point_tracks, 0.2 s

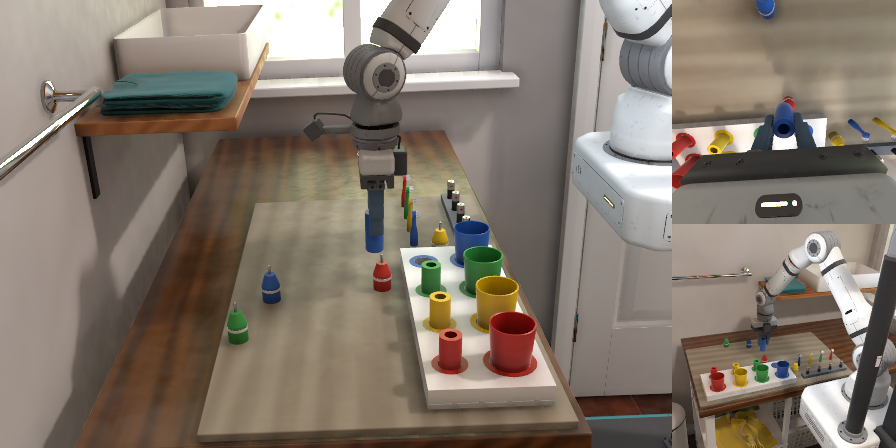R 59 -3 1116, 3 92 39, -1 -39 92, 27. Base. Camera 570, -4 -92 -40
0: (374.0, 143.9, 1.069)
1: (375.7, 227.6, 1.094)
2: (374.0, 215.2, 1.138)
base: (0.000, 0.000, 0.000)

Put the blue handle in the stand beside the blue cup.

0: (404.8, 138.6, 1.089)
1: (405.3, 217.3, 1.127)
2: (404.1, 212.2, 1.146)
